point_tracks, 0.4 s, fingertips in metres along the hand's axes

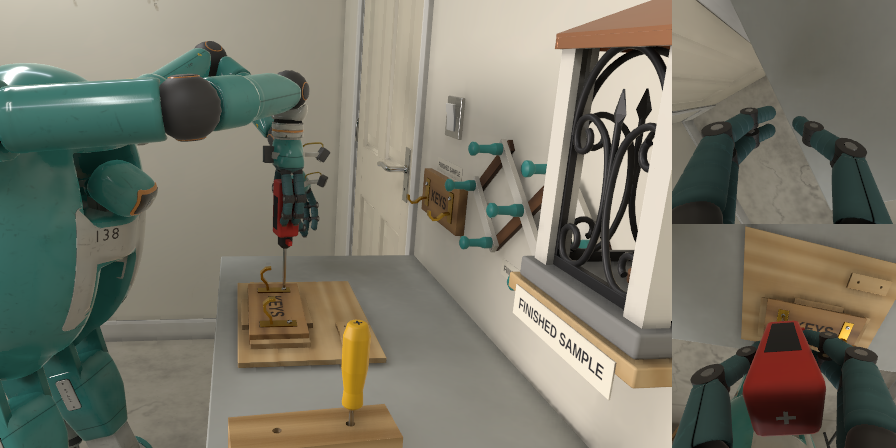R -97 -18 1171, -5 97 24, 39 24 -89, 35, tips 0 -26 145, 12 26 146, -12 26 146. L -72 8 1500, 21 90 37, -34 42 -84, 18, tips 0 18 146, 12 -17 146, -12 -17 147. Base. Camera 471, 4 -97 -25
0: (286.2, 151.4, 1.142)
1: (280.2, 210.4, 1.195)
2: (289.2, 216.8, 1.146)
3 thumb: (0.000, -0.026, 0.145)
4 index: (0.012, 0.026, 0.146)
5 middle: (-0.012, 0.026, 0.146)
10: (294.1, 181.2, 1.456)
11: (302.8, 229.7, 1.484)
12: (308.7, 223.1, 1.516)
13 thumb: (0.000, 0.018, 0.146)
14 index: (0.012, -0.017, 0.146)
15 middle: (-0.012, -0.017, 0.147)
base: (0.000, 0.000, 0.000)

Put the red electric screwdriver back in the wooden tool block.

0: (286.3, 135.2, 1.130)
1: (281.2, 196.3, 1.177)
2: (288.2, 200.6, 1.141)
3 thumb: (0.000, 0.004, 0.133)
4 index: (0.012, 0.001, 0.137)
5 middle: (-0.012, 0.001, 0.137)
10: (294.1, 181.5, 1.456)
11: (302.7, 229.9, 1.485)
12: (308.6, 223.4, 1.516)
